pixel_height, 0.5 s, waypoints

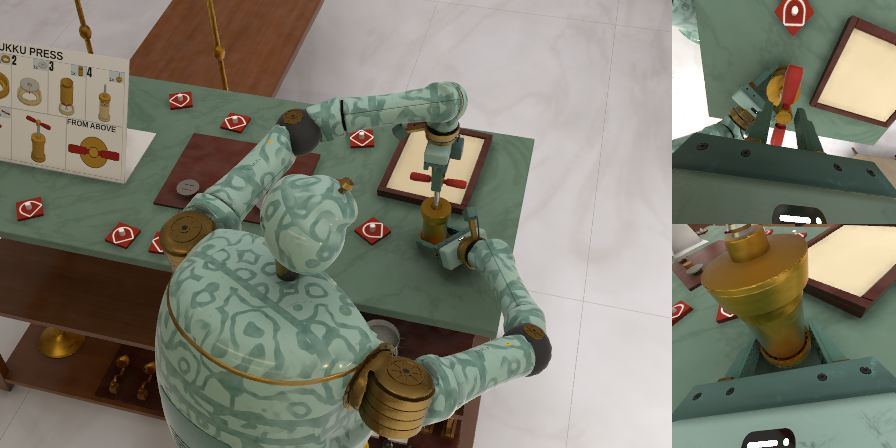R 177 1491 1348, -52 44 73, 82 0 57, 67. L 176 1314 1350, 0 100 0, 28 0 96, 31. Base. Camera 1507, -2 73 68, 100 3 0

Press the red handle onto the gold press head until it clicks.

R434236017500500500490 L438172213
